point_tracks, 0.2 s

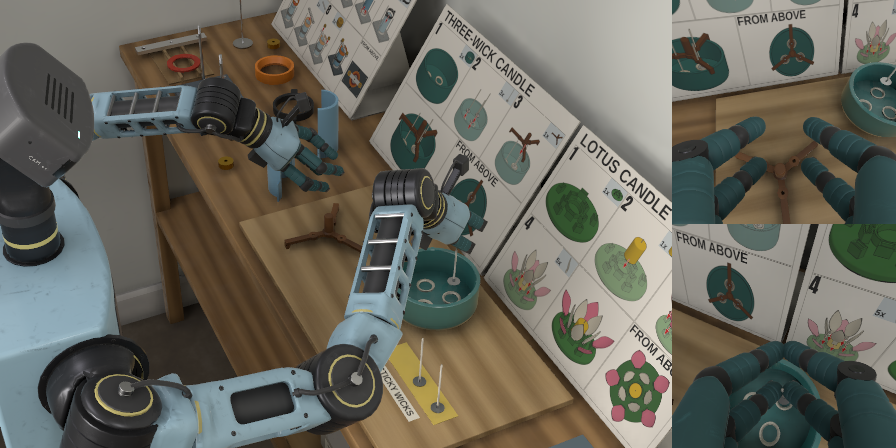R 191 10 1621, 45 23 86, 76 41 -51, 0, tips 19 -6 131, 19 6 131, -19 6 131, -19 -9 131. L -16 -88 1731, 75 40 53, 21 62 -76, 28, tips 19 22 131, 19 -22 131, -19 -22 131, -19 22 131. Base. Camera 1188, 0 -77 -63
0: (431.5, 210.8, 1.518)
1: (456.0, 226.6, 1.627)
2: (466.8, 232.2, 1.616)
3: (0.019, -0.006, 0.131)
4: (0.019, 0.006, 0.131)
5: (-0.019, 0.006, 0.131)
6: (-0.019, -0.009, 0.131)
10: (267.0, 135.3, 1.668)
11: (328.0, 177.0, 1.713)
12: (322.1, 159.7, 1.750)
13: (0.019, 0.022, 0.131)
14: (0.019, -0.022, 0.131)
15: (-0.019, -0.022, 0.131)
16: (-0.019, 0.022, 0.131)
base: (0.000, 0.000, 0.000)

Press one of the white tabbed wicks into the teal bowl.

0: (431.6, 223.4, 1.531)
1: (456.1, 237.9, 1.640)
2: (466.8, 243.4, 1.630)
3: (0.019, -0.003, 0.129)
4: (0.019, 0.002, 0.129)
5: (-0.019, 0.001, 0.129)
6: (-0.019, -0.004, 0.129)
10: (267.1, 135.3, 1.668)
11: (328.1, 177.2, 1.713)
12: (322.2, 159.8, 1.749)
